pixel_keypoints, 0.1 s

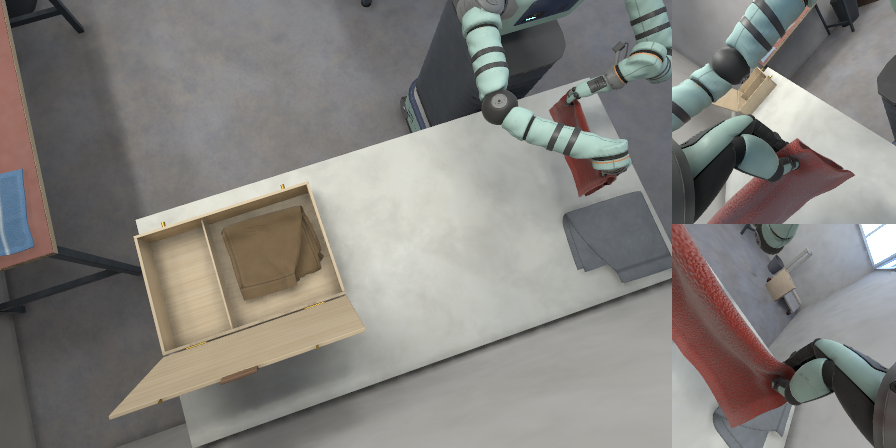R 756 -139 1243, 5 39 92, 95 -30 8, 1, tips 15 38 102, 17 52 106, 4 49 105. L 683 -358 1287, -1 21 98, 95 -31 8, 0, tips 15 -32 104, 18 -45 106, 5 -41 104. Base. Camera 2243, 1 -20 -98

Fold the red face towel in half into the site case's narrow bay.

R791390500765425500769424500t503530481i499472485m500486493 L757282500t504462476i496531482m500511493 B500500500
